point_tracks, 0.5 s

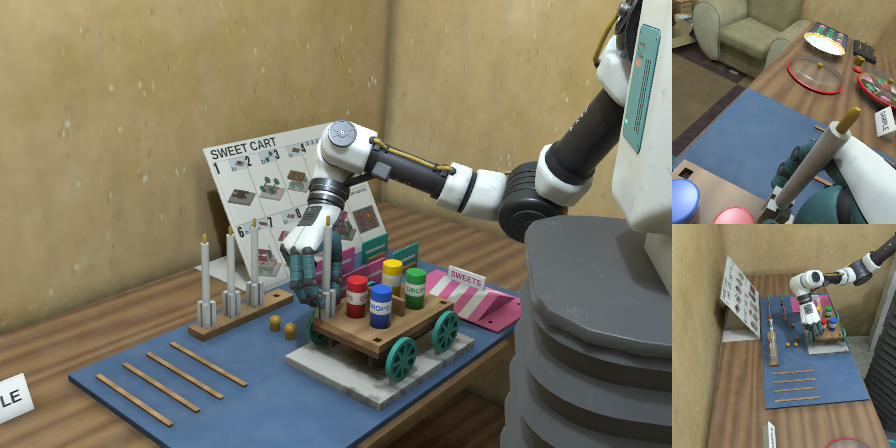R -17 108 1113, 19 97 16, -64 24 -73, 26, tips 16 27 125, 24 68 125, 6 68 125, -10 43 56, -22 42 51. Base. Camera 617, 3 -94 -34
0: (309.1, 217.5, 1.094)
1: (333.7, 288.7, 1.129)
2: (314.3, 298.1, 1.096)
3: (0.016, 0.027, 0.125)
4: (0.024, 0.068, 0.125)
5: (0.006, 0.068, 0.125)
6: (-0.010, 0.043, 0.056)
7: (-0.022, 0.042, 0.051)
base: (0.000, 0.000, 0.000)

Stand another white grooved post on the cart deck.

0: (302.4, 209.5, 1.098)
1: (328.3, 280.2, 1.135)
2: (306.4, 290.3, 1.098)
3: (0.015, 0.023, 0.125)
4: (0.024, 0.069, 0.125)
5: (0.006, 0.070, 0.125)
6: (-0.010, 0.040, 0.064)
7: (-0.022, 0.040, 0.058)
